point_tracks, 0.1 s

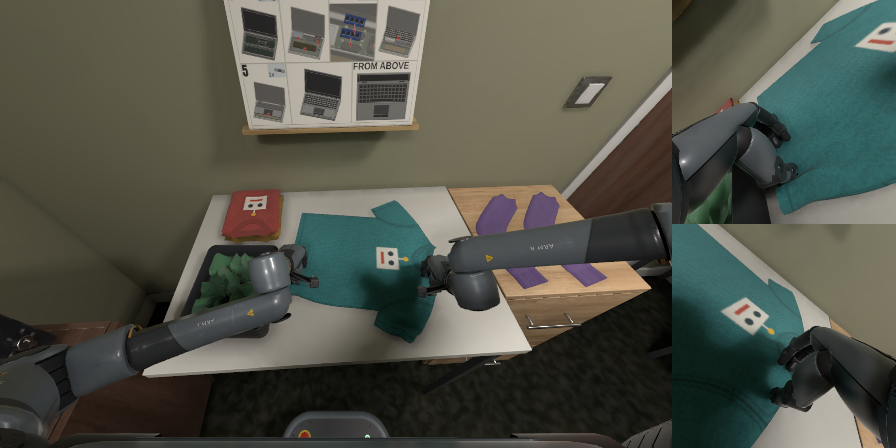R 255 161 689, 1 63 78, 8 -78 63, 36, tips 16 21 124, 26 73 124, 6 73 124, -15 73 121. L -105 136 712, 0 63 77, -10 77 -63, 35, tips 16 -22 123, 26 -73 125, 6 -73 125, -15 -73 121. Base. Head 0 49. Camera 642, 0 -66 -75
0: (441.8, 258.8, 0.596)
1: (429.2, 290.9, 0.672)
2: (426.2, 272.3, 0.707)
3: (0.016, 0.021, 0.124)
4: (0.026, 0.073, 0.124)
5: (0.006, 0.073, 0.124)
6: (-0.015, 0.073, 0.121)
10: (292.3, 247.4, 0.619)
11: (296.2, 279.8, 0.694)
12: (299.9, 262.6, 0.729)
13: (0.016, -0.022, 0.123)
14: (0.026, -0.073, 0.125)
15: (0.006, -0.073, 0.125)
16: (-0.015, -0.073, 0.121)
base: (0.000, 0.000, 0.000)
head: (0.000, 0.849)

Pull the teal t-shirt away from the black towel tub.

0: (441.7, 259.1, 0.597)
1: (429.0, 290.0, 0.675)
2: (426.3, 273.3, 0.706)
3: (0.017, 0.025, 0.124)
4: (0.026, 0.070, 0.124)
5: (0.006, 0.070, 0.124)
6: (-0.015, 0.069, 0.121)
10: (292.5, 248.1, 0.621)
11: (296.4, 279.5, 0.698)
12: (299.8, 264.0, 0.729)
13: (0.016, -0.025, 0.123)
14: (0.026, -0.069, 0.125)
15: (0.006, -0.069, 0.125)
16: (-0.015, -0.070, 0.121)
